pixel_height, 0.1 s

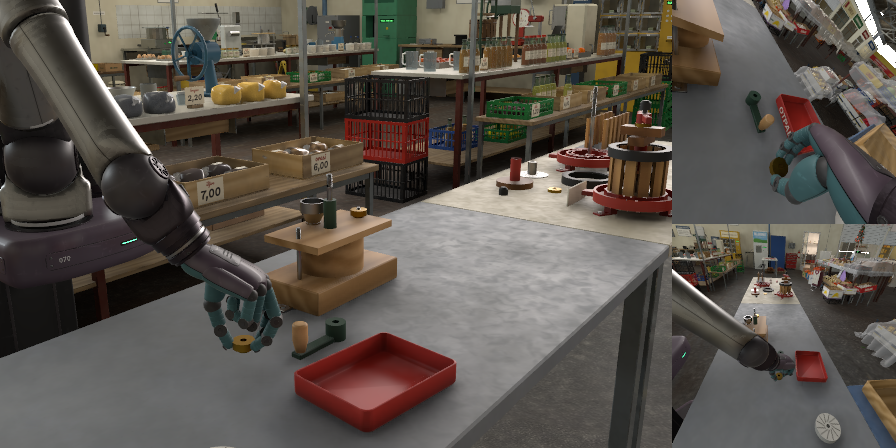R -125 390 811, 0 100 0, 100 0 4, 22, tips 16 29 124, 24 67 125, 7 65 125, -10 43 56, -22 42 51. Base. Camera 446, 0 28 96, 100 1 0

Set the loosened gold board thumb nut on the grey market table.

R242362023499505500485t502510497i499494499m500496498r500500500l501499501 B500500500
